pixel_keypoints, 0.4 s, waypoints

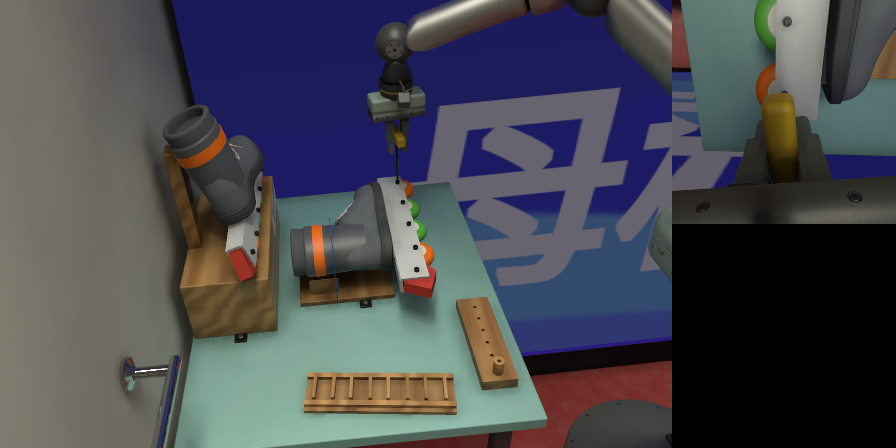R 130 -167 1283, 8 81 59, -98 17 -11, 17. Base. Camera 833, -7 -81 -58

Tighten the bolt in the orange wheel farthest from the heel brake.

R559307502563383504556387501 B500500500
